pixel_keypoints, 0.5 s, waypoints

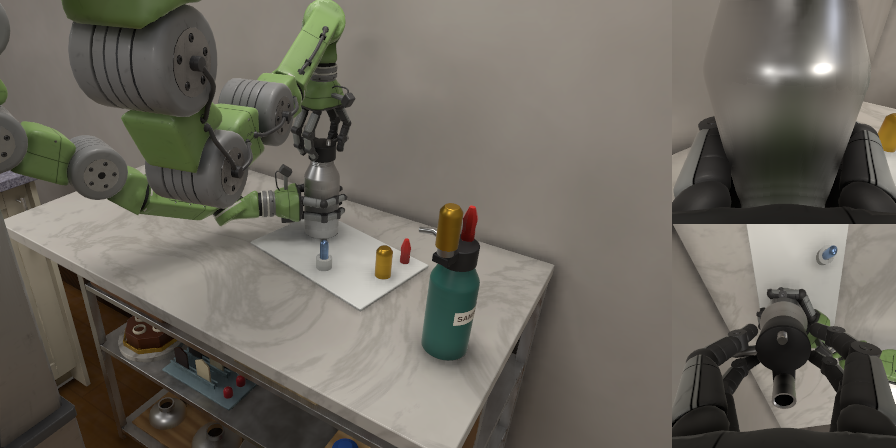R -31 -166 1150, -2 87 49, -73 32 -60, 57, tips 19 -37 147, 18 37 147, -18 37 147, -18 -36 146. L 7 -56 1220, 98 -7 18, 19 48 -86, 30, tips 19 27 144, 18 -19 142, -18 -20 142, -18 19 142. Base. Camera 1556, 2 -87 -49

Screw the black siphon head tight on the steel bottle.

R486304501494381493476390508t499515497i500482497m500482497r500518497 L451467500503467505501457495t500471487i500529489m500529489r500472490 B500500500
